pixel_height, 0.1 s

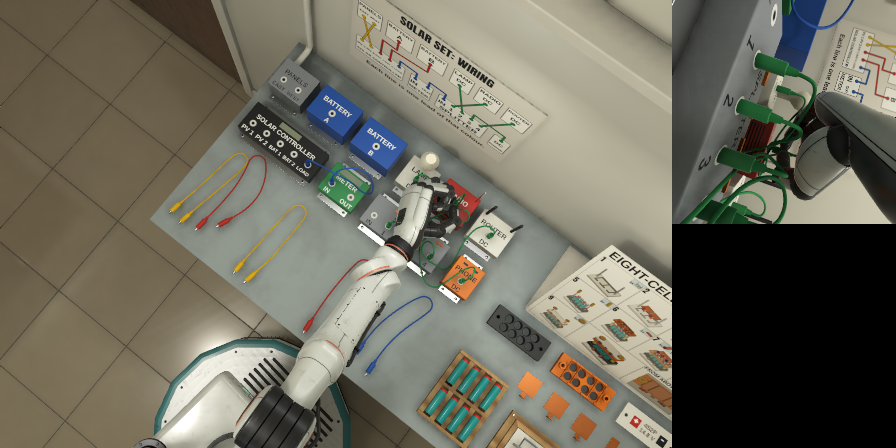R 287 1315 267, 91 36 22, -22 -4 98, 0, tips 24 53 155, 26 77 157, 9 64 89, -14 61 79, -31 59 72. Base. Camera 1404, 1 99 16, 100 -1 0

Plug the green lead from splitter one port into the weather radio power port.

R457202085500500500501t501506498i501495497m500500500r500500500l501500501 B500500500
